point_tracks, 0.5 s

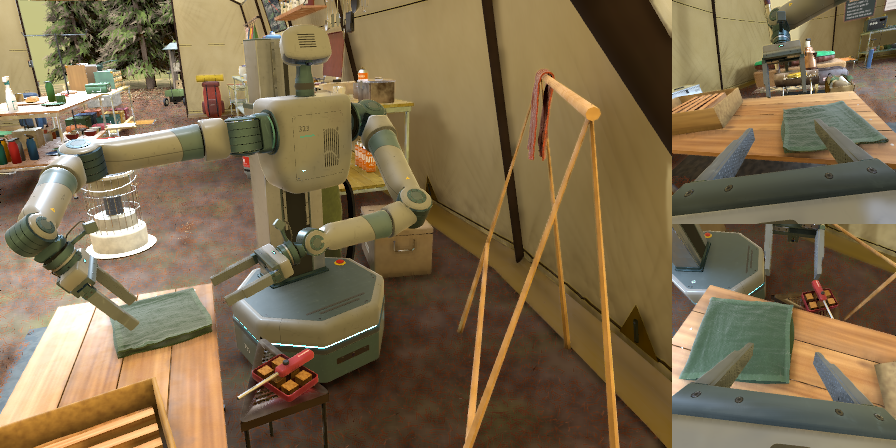R -469 197 1067, 55 68 50, 41 30 -86, 111. L -277 160 1150, -83 44 -34, -49 -28 83, 111. Camera 1084, -4 -94 -34
0: (86.7, 276.8, 1.007)
1: (128.3, 296.9, 1.123)
2: (130.2, 323.3, 1.010)
10: (265.2, 265.2, 1.191)
11: (214.8, 278.3, 1.204)
12: (230.5, 299.3, 1.096)

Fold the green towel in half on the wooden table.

0: (96.2, 255.9, 1.024)
1: (136.3, 276.0, 1.147)
2: (139.7, 303.0, 1.020)
10: (272.5, 247.7, 1.205)
11: (221.6, 259.5, 1.225)
12: (239.8, 280.9, 1.103)
